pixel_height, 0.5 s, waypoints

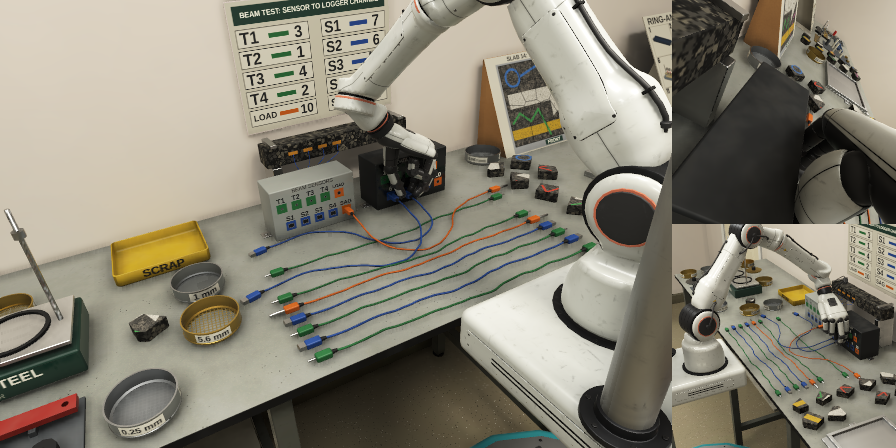R 138 491 1029, -1 100 3, 95 0 33, 13, tips 19 49 176, 33 82 178, 8 84 178, -15 61 80, -31 59 72. Base. Camera 539, -4 49 87, 100 9 0

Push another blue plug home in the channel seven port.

R408191043501497500503t501499500i500500500m500500500r501500500l499500500 B500500500
